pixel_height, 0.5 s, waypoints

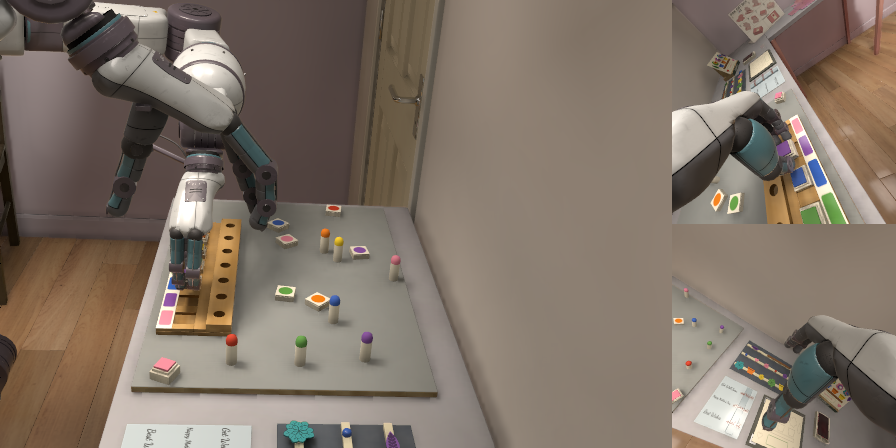R -126 333 704, 0 100 0, 100 0 7, 119, tips 21 -14 152, 30 130 154, 6 130 155. L -197 648 1097, 0 100 1, -10 -1 99, 28, tips 21 -33 153, 34 -81 154, 9 -82 154. Base. Camera 722, 3 44 90, 100 -8 0

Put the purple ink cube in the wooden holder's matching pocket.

R188202389500500500500t500500500 L187284055499503500485t501487497i499506498m500505498 B500500500
